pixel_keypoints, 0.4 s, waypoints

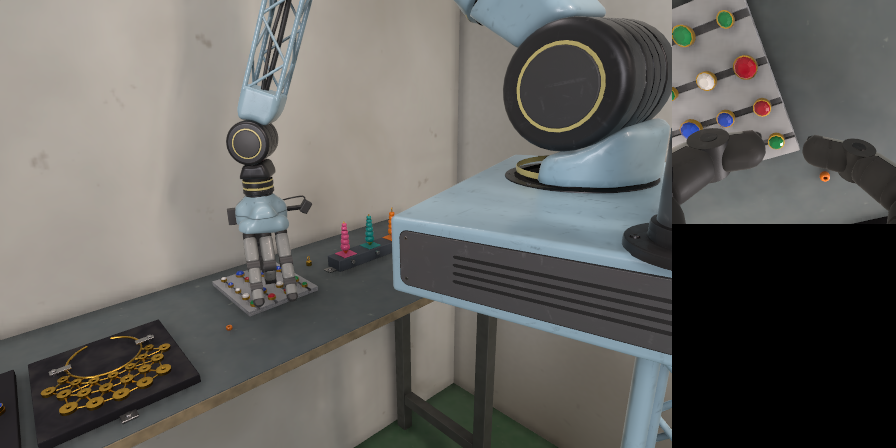R -140 107 927, 6 95 31, 25 29 -92, 25, tips 0 -25 158, 30 122 160, 0 23 161, -30 123 159. Base. Camera 457, -7 -95 -31

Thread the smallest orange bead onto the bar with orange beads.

R383550434391627438393643436t500500500i500504496m500500500r500502498 B500500500
